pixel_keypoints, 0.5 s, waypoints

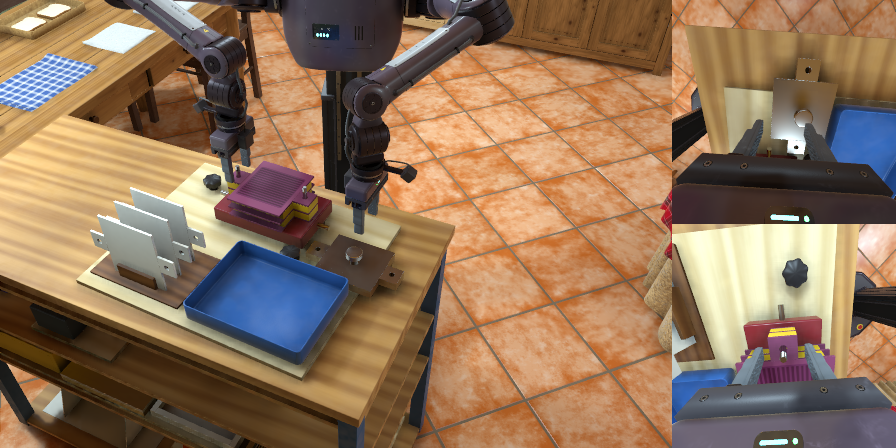R -230 -129 1536, 2 75 67, 46 -60 66, 58. L 64 -11 1396, 1 74 67, -46 60 -66, 58. Base. Camera 1052, -2 -75 -67

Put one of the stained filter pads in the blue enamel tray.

R397359504393437504412410504 L538399499529483500544452499 B500500500
